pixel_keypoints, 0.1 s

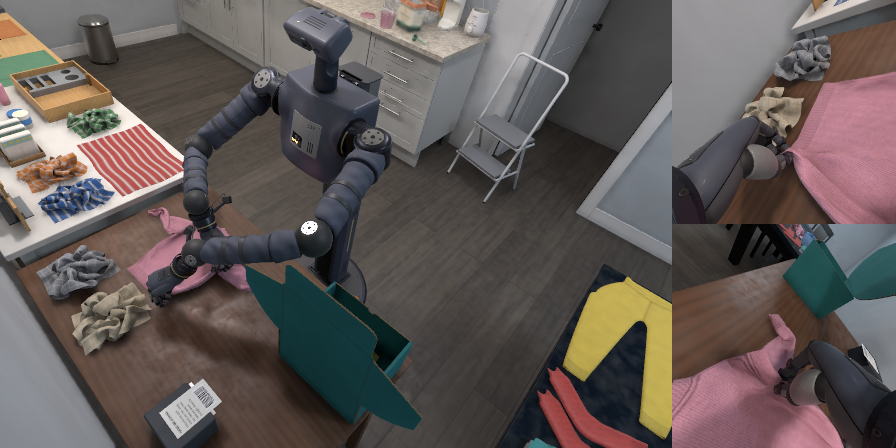R -357 131 1266, -19 76 63, 78 51 -37, 0, tips 15 39 125, 22 52 126, 8 52 126, -13 47 122, -28 49 109. L -488 202 1160, -12 66 74, 96 -10 25, 0, tips 17 -49 122, 19 -64 125, 5 -45 124, -13 -51 122, -28 -53 110. Base. Camera 1057, 11 -70 -71

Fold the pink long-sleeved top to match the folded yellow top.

R386511498382549499387558496t507546472i496474486m497486492r500501500l500501500 L322562501334597500326598501t504466477i500521492m501508495r500500500 B500500500
